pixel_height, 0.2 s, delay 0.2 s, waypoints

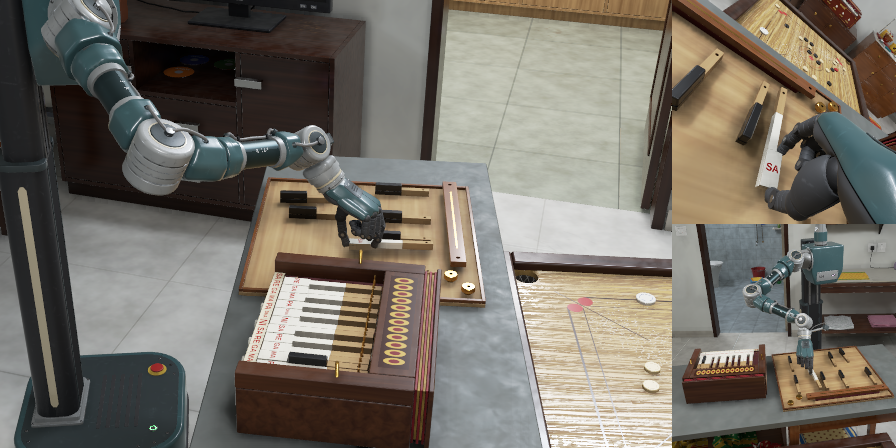R 69 922 1582, 1 100 0, 98 -2 -20, 23, tips 14 20 125, 21 74 126, 6 43 74, -10 40 66, -21 39 60. Base. Camera 960, 1 49 87, 100 -2 0

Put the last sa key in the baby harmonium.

R359232057499500501485t502513498i500488498m500501500r500500500l500501500 B500500500
